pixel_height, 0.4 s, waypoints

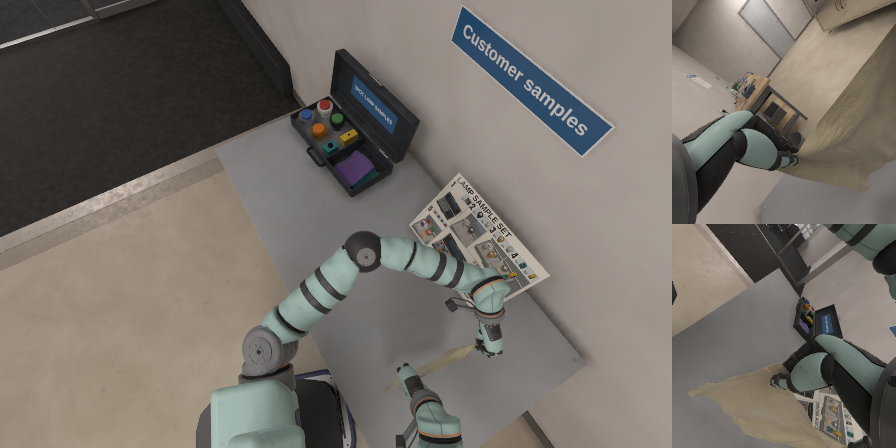R 158 891 9, 13 99 5, -34 0 94, 0, tips 13 35 105, 14 44 105, 3 40 106. L 352 891 83, 3 100 -9, -34 10 94, 0, tips 12 -33 105, 19 -39 104, 7 -41 106. Base. Camera 1207, -1 90 44, 100 2 0

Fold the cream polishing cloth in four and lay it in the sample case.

R405377316500500499500t502521491i502487494m501491495 L479345317500500500500t504477491i497513494m498509495 B469544510
